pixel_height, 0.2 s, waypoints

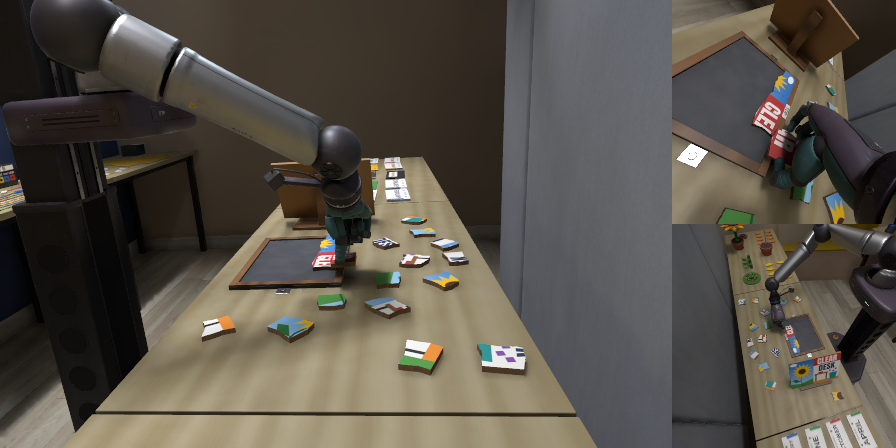R -9 288 770, 0 100 0, 11 0 99, 29, tips 16 17 108, 16 77 108, 6 44 63, -11 43 56, -22 41 51. Base. Camera 319, -2 27 96, 100 7 0

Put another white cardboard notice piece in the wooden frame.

R321266025500500501485t500508498i501491497m500500500r501499501l500500500 B500500501
